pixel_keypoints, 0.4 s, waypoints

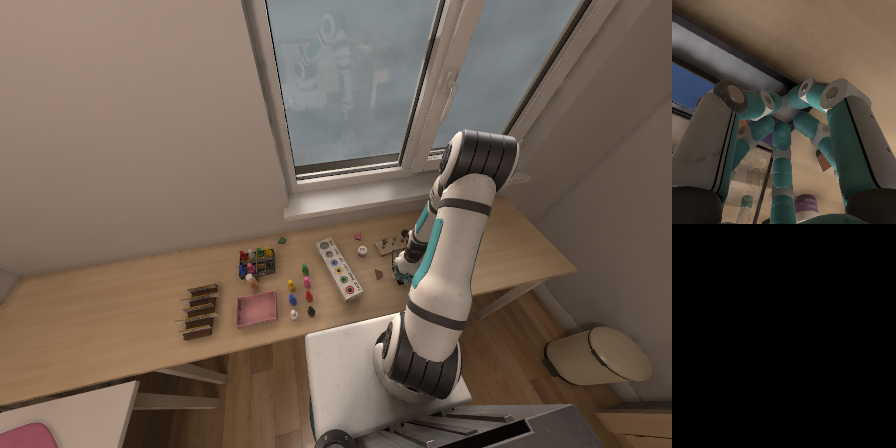R 286 219 952, 2 65 76, -98 -14 15, 18, tips 0 -17 145, 19 -8 146, 10 14 145, -12 12 144, -18 -3 144. Base. Camera 908, 0 -63 -77

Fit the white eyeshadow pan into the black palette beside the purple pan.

R571554502567576504562575501t500504498i491504495m496495497r505496497l508500496 B500499500
